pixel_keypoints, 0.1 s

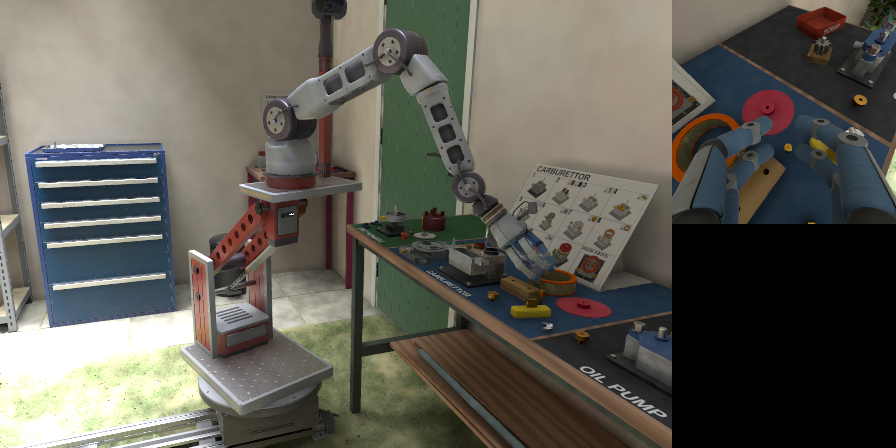R 478 103 1157, 63 76 -17, -49 22 -85, 25, tips 18 -20 147, 18 20 147, -18 21 146, -18 -20 146. Base. Camera 473, 1 -97 -25

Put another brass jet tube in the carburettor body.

R673511494710568490707574495t500499500i500500500m500500500r500501500 B500500500
